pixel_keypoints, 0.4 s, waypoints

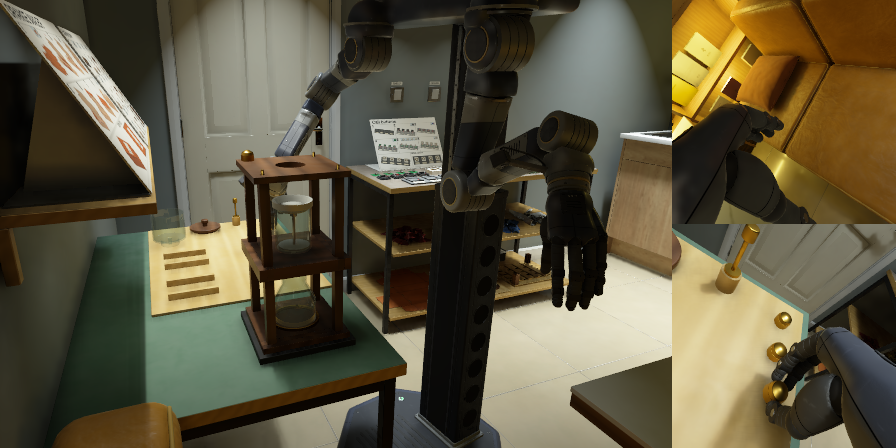R -213 -2 1603, 0 95 32, -17 -31 93, 19, tips 15 29 124, 23 63 125, 6 61 126, -10 41 57, -21 41 52. L 330 88 720, 0 95 31, 21 -31 93, 96, tips 15 12 123, 21 -106 124, 4 -106 125, -13 -107 122, -28 -104 102. Base. Camera 547, 0 -95 -32

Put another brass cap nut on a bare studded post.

R434426455437481460434478452t500512496i499494498m500493496r499502499l500501499 L727472499707563500724611500 B500501500
